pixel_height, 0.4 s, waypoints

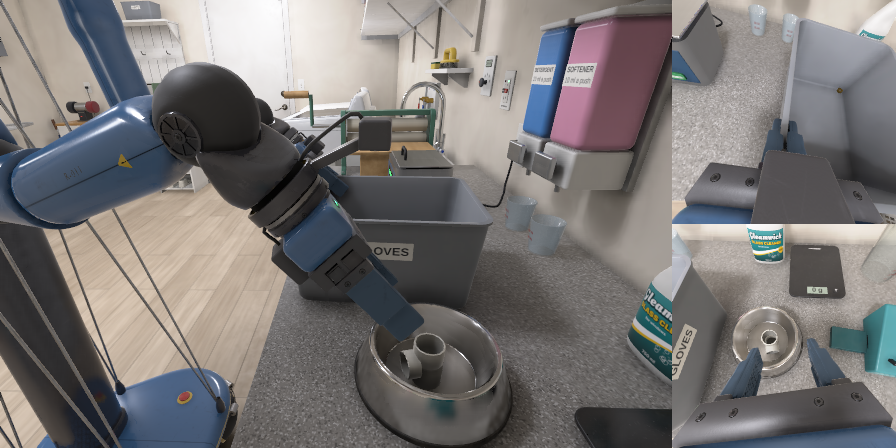R 48 199 258, 64 76 0, 14 -11 -98, 63. L 5 217 655, 76 63 -14, -13 -6 -99, 8. Camera 352, -1 42 91, 100 2 0

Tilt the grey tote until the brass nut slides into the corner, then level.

R389297154500499500500 L340187136500500500534
